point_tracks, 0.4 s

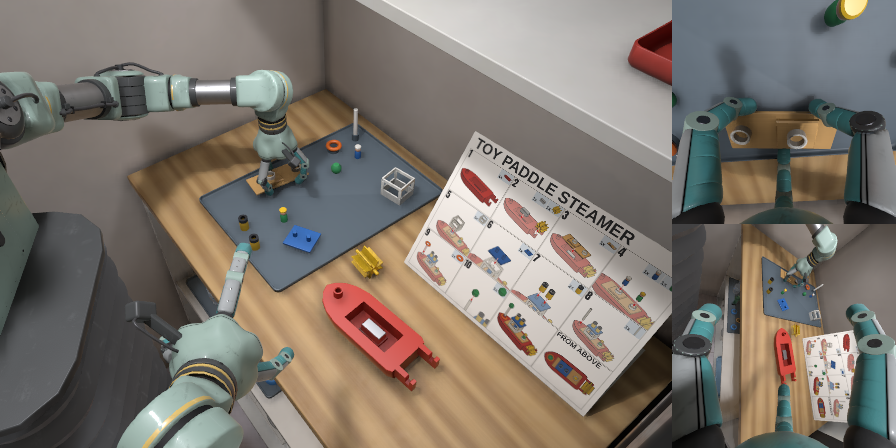R -123 110 651, -1 -26 96, 95 -32 -7, 142, tips 0 -82 147, 71 41 147, -71 41 147. L -131 -103 1253, 1 68 74, -47 65 -59, 73, tips 0 40 147, 37 -22 147, -43 -25 147. Base. Camera 881, -1 -67 -74
0: (211.6, 367.4, 0.535)
1: (169.7, 335.5, 0.657)
2: (295.8, 294.5, 0.645)
3: (0.000, -0.082, 0.147)
4: (0.071, 0.041, 0.147)
5: (-0.071, 0.041, 0.147)
10: (273.4, 136.7, 1.164)
11: (267.2, 190.5, 1.225)
12: (288.8, 166.2, 1.280)
13: (0.000, 0.040, 0.147)
14: (0.037, -0.022, 0.147)
15: (-0.043, -0.025, 0.147)
base: (0.000, 0.000, 0.000)

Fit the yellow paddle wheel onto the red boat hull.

0: (211.3, 367.7, 0.535)
1: (169.5, 335.8, 0.657)
2: (295.7, 294.7, 0.645)
10: (272.9, 132.9, 1.157)
11: (268.5, 185.2, 1.222)
12: (286.8, 164.8, 1.268)
13: (0.000, 0.036, 0.146)
14: (0.033, -0.020, 0.146)
15: (-0.031, -0.018, 0.145)
